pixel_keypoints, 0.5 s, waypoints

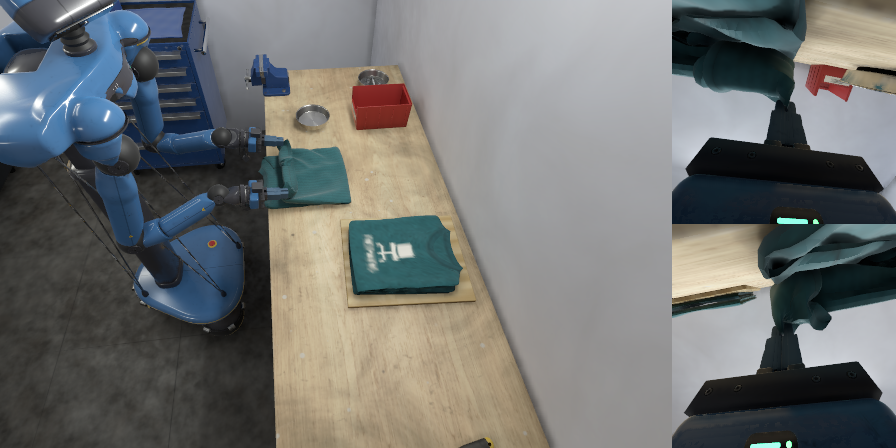R -182 -108 1335, 97 -5 25, -19 -80 57, 4. L -220 -325 1490, 98 3 19, -9 -81 58, 2. Base. Camera 1991, 3 -58 -81

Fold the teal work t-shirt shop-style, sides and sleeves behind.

R407466522441463514441458510 L407385518438379513438388509 B500500500
